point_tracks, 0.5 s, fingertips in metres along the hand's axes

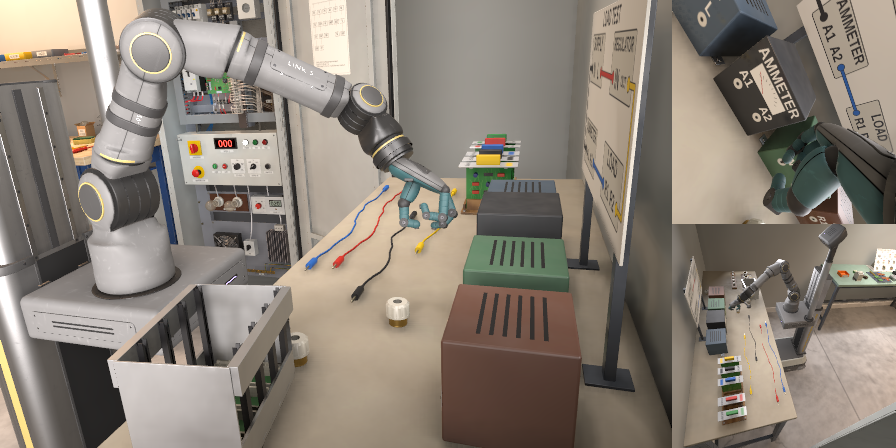R 138 12 790, -4 100 2, 95 4 -32, 8, tips 14 24 89, 15 52 89, 5 36 61. Base. Camera 372, -7 -95 -31
0: (428.2, 152.6, 0.787)
1: (416.0, 230.6, 0.795)
2: (434.2, 231.5, 0.786)
3 thumb: (0.014, 0.024, 0.089)
4 index: (0.015, 0.052, 0.089)
5 middle: (0.005, 0.036, 0.061)
base: (0.000, 0.000, 0.000)

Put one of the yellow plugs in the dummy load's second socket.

0: (432.6, 156.0, 0.927)
1: (417.8, 221.9, 0.929)
2: (437.7, 223.0, 0.915)
3 thumb: (0.013, 0.019, 0.090)
4 index: (0.014, 0.060, 0.092)
5 middle: (0.005, 0.036, 0.063)
